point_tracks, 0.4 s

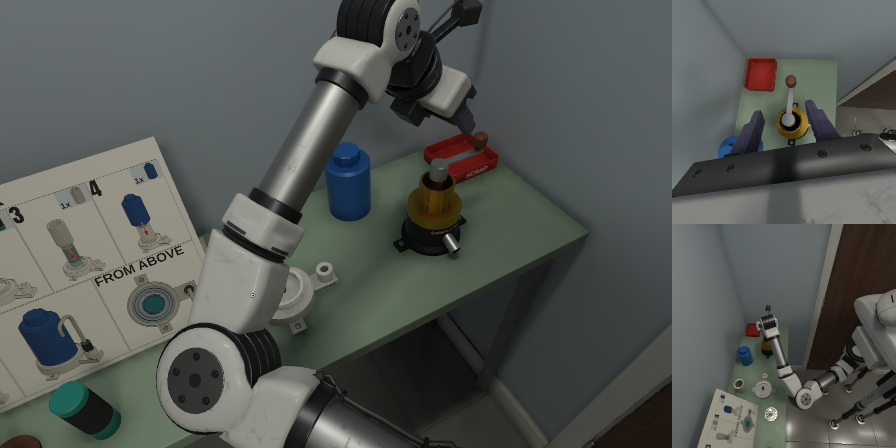R 157 -152 593, 52 19 83, 68 51 -53, 58. Camera 601, -7 -68 -73
0: (415.6, 75.0, 0.493)
1: (424.2, 106.0, 0.614)
2: (469.2, 126.5, 0.573)

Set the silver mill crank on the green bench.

0: (411.9, 73.2, 0.495)
1: (419.9, 104.1, 0.616)
2: (465.2, 123.9, 0.575)
